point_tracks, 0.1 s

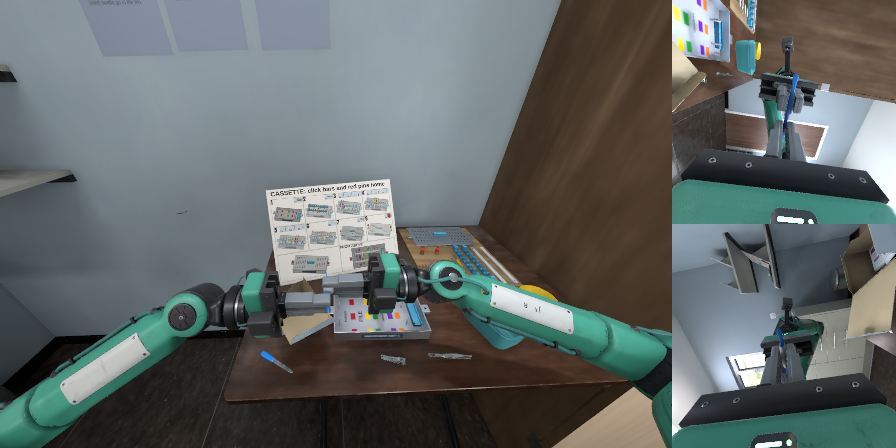R -13 114 412, -100 2 -3, 0 86 51, 9. L -21 134 379, 100 -2 4, 0 -86 -51, 6. Base. Camera 1295, 0 -86 -50
0: (392.7, 282.8, 0.416)
1: (327.9, 279.0, 0.405)
2: (328.2, 290.4, 0.420)
10: (250.7, 305.0, 0.374)
11: (322.4, 297.1, 0.373)
12: (322.8, 307.4, 0.386)
base: (0.000, 0.000, 0.000)

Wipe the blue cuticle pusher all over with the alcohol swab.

0: (391.4, 279.3, 0.423)
1: (327.7, 275.4, 0.413)
2: (328.0, 286.5, 0.427)
10: (250.5, 305.7, 0.374)
11: (322.3, 299.0, 0.373)
12: (322.6, 307.0, 0.384)
